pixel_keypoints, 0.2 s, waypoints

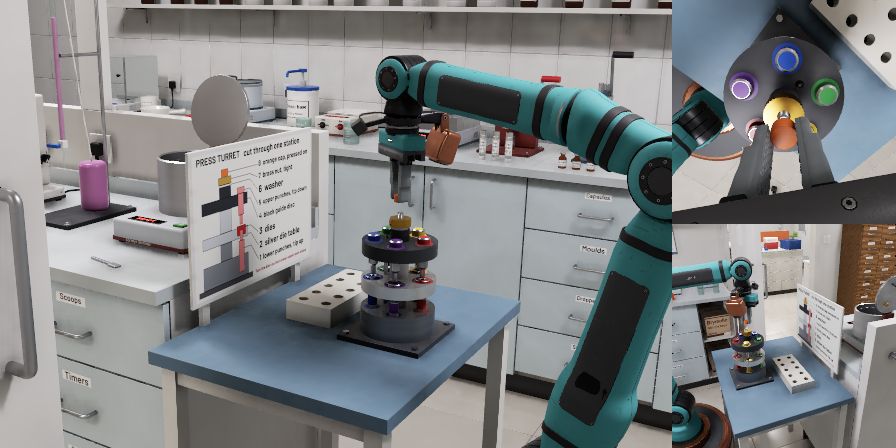R 124 -58 1592, -1 97 25, -38 -24 90, 21. Camera 1442, 1 -97 -26

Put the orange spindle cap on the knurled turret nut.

R565372502566464508562461497
